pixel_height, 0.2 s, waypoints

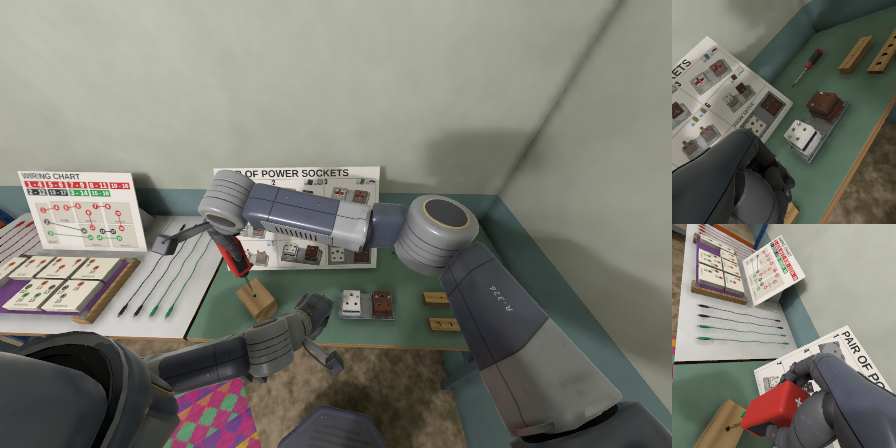R -246 412 331, 0 100 2, -72 -1 69, 36, tips 14 20 124, 23 71 125, 5 71 126, -10 43 56, -22 42 51. L -34 585 229, 4 100 8, -44 9 -89, 0, tips 21 -44 80, 18 -47 124, 6 -44 74, -10 -40 66, -22 -38 60. Base. Camera 697, 0 70 71, 100 0 0

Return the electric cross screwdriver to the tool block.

R232253269501499500484t504533490i499484496m500484494r500499501l500500500 L322323112t500499500i500499501m500501500r500500500l500500500 B500499500
